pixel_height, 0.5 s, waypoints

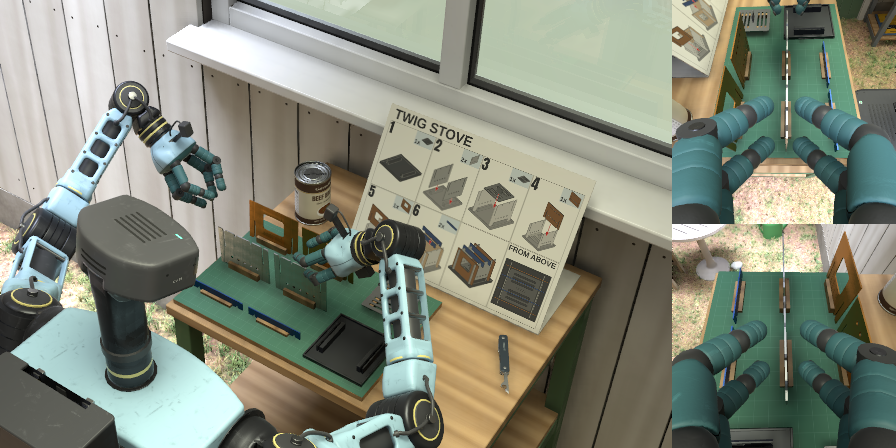R -21 1278 1387, -65 60 47, 56 -3 83, 24, tips 19 -20 131, 19 20 131, -19 20 131, -19 -20 131. L -211 1238 1519, 67 61 -41, -55 5 -83, 15, tips 19 15 131, 19 -15 131, -19 -15 131, -19 15 131. Base. Camera 1415, 1 65 76, 100 -2 0

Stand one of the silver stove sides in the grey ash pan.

R303275079500499498501t500500500i500500500m500500500r500500500 L209192177500500500501t500500500i500500500m500500500r500500500 B500500500
